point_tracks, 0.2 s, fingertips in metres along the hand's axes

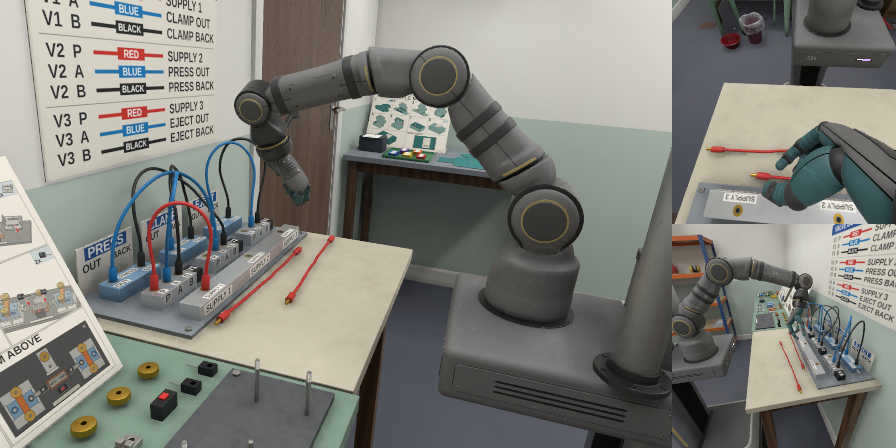R -84 -56 990, -12 44 89, 63 73 -28, 10, tips 13 24 105, 13 55 106, 6 37 62. Base. Camera 402, 7 -95 -31
0: (296.3, 162.3, 0.884)
1: (288.8, 190.0, 0.994)
2: (297.6, 200.5, 0.986)
3 thumb: (0.013, 0.024, 0.105)
4 index: (0.013, 0.055, 0.106)
5 middle: (0.006, 0.037, 0.062)
base: (0.000, 0.000, 0.000)

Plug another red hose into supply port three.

0: (303.2, 170.9, 0.889)
1: (293.2, 196.1, 1.000)
2: (305.4, 203.9, 0.996)
3 thumb: (0.013, 0.023, 0.104)
5 middle: (0.006, 0.036, 0.062)
